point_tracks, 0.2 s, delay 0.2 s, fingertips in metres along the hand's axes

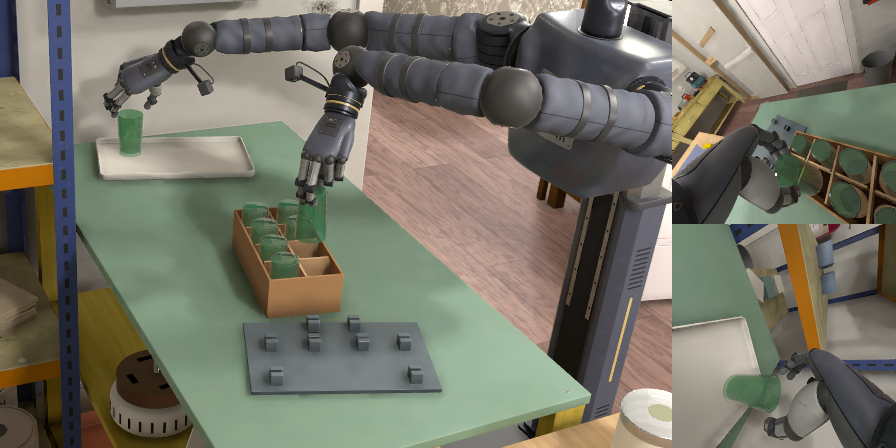R -434 -248 2240, -40 48 78, -82 20 -54, 63, tips 15 7 125, 23 86 126, 7 85 125, -10 40 66, -21 39 60. L -37 -54 1796, -9 88 46, 33 -41 85, 40, tips 16 -18 124, 24 -73 125, 6 -73 125, -10 -43 56, -22 -42 51. Base. Camera 1771, 9 -88 -46
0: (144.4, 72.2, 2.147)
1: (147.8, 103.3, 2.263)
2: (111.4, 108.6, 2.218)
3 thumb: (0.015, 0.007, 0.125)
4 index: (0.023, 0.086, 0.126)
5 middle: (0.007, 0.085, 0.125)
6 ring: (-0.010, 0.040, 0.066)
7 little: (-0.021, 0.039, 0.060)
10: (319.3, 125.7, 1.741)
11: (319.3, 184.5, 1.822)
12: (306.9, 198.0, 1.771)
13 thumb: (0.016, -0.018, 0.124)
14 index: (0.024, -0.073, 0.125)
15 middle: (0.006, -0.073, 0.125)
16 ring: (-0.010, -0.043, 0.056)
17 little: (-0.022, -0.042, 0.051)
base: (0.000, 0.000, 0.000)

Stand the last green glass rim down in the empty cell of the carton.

0: (144.6, 85.8, 2.161)
1: (146.0, 116.4, 2.274)
2: (113.6, 121.4, 2.234)
3 thumb: (0.015, 0.012, 0.125)
4 index: (0.023, 0.082, 0.126)
5 middle: (0.007, 0.080, 0.125)
10: (319.1, 140.5, 1.753)
11: (317.1, 199.7, 1.828)
12: (307.7, 210.2, 1.789)
13 thumb: (0.017, -0.038, 0.120)
14 index: (0.023, -0.062, 0.123)
15 middle: (0.006, -0.064, 0.122)
16 ring: (-0.010, -0.044, 0.055)
17 little: (-0.021, -0.041, 0.051)
